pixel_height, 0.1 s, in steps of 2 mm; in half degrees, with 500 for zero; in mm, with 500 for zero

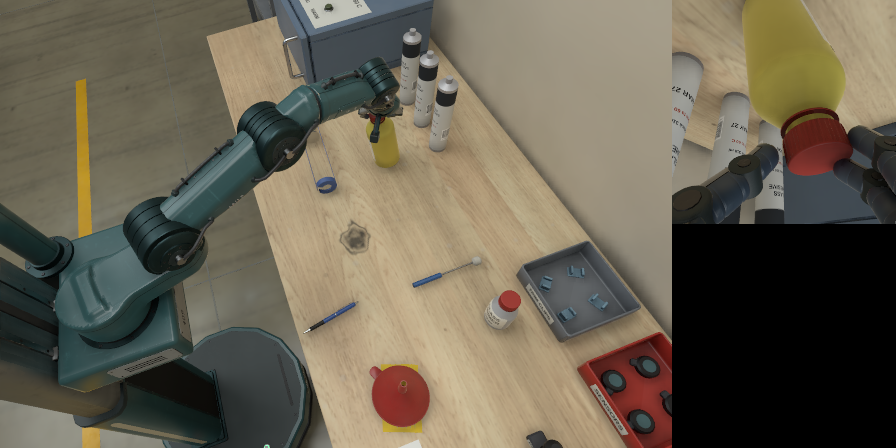R 55 717 738, 11 85 52, -98 -1 21, 34, tips 0 -10 123, 10 42 123, -10 35 121. Camera 1784, -7 85 52, 100 8 0

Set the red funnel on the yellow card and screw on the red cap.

R383116528497516500495t500506500i500500500m500500503
